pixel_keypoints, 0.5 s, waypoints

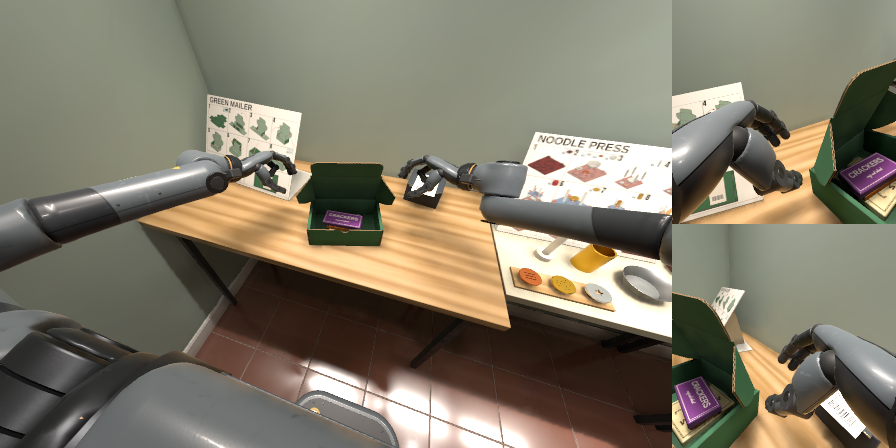R 207 -115 640, -62 40 67, -20 -91 36, 48, tips 17 14 124, 26 79 125, 6 79 124, -13 40 67. L -144 -128 647, 59 45 67, -32 89 -32, 48, tips 17 -15 124, 27 -79 124, 6 -79 125, -13 -41 67. Head 18 47. Camera 1353, 0 -68 -73

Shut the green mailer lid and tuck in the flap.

R611401500574452503567426498t500500500i500500500m500499500r500500500 L414396498445452491454418498t500500500i500500500r500500499
